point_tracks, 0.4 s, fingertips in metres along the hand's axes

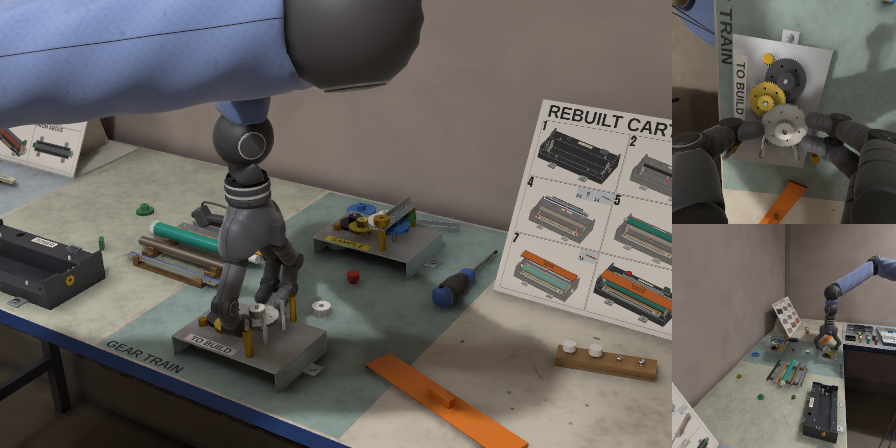R -107 127 1287, 3 90 43, 47 -40 79, 45, tips 0 -35 159, 15 34 160, -15 32 160. Base. Camera 727, -4 -90 -44
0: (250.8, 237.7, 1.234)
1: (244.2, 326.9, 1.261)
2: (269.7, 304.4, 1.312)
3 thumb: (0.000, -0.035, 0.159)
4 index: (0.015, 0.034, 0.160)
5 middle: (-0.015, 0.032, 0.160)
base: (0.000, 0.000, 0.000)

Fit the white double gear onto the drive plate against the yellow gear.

0: (251.0, 238.2, 1.234)
1: (244.7, 327.1, 1.261)
2: (269.8, 305.0, 1.312)
3 thumb: (0.000, -0.035, 0.160)
4 index: (0.015, 0.035, 0.160)
5 middle: (-0.015, 0.033, 0.160)
